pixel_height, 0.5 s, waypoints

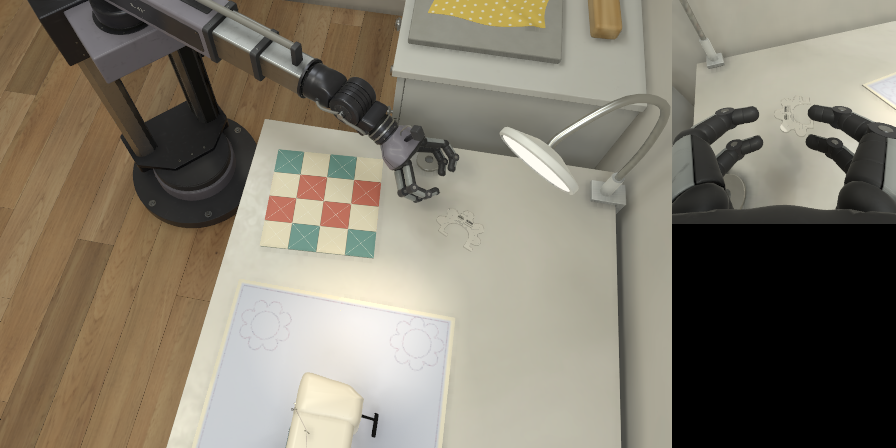R 203 978 544, 73 45 -51, -57 0 -82, 48, tips 18 -32 131, 18 32 132, -18 32 132, -18 -32 132. Camera 1060, -1 91 42, 100 1 0

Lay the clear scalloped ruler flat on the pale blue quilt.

R439191051499500499501t500500500i500501500m500501500r500499500
